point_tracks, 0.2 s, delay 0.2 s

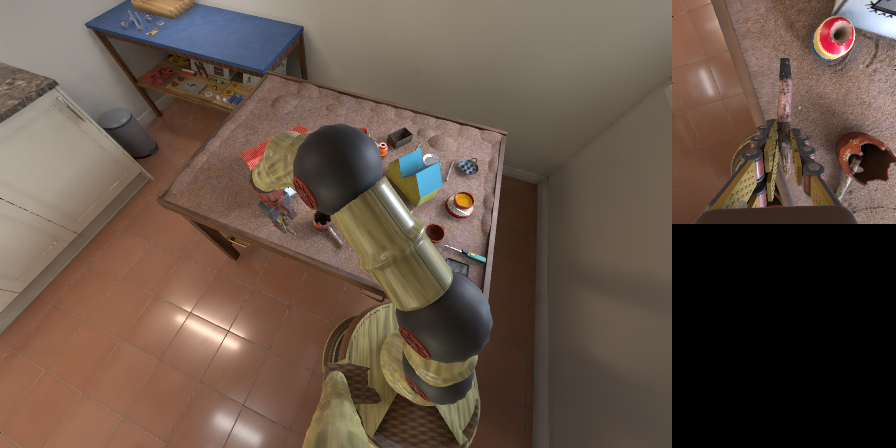R -197 4 909, -2 46 89, 59 -71 38, 14. Base. Head 4 62. Camera 933, 0 -47 -88
0: (276.0, 207.3, 0.803)
1: (279.2, 227.3, 0.903)
2: (285.4, 220.7, 0.916)
base: (0.000, 0.000, 0.000)
head: (0.075, 1.082)

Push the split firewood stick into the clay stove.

0: (308.5, 217.5, 0.777)
1: (308.2, 235.3, 0.880)
2: (314.5, 231.1, 0.888)
head: (0.073, 1.080)
